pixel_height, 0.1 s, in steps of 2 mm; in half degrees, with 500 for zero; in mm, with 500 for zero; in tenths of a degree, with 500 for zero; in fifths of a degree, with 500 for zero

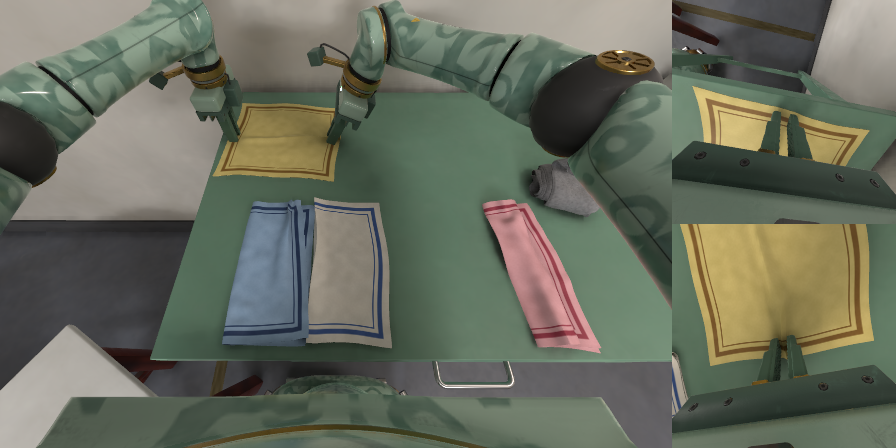R -7 391 452, -37 93 1, 4 0 100, 11. L -230 394 462, 0 100 0, 4 0 100, 11. Base. Head 0 60. Camera 1187, 0 87 50, 100 0 0

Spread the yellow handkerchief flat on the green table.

R332136397500500500495 L232133395500500500494 B500500500
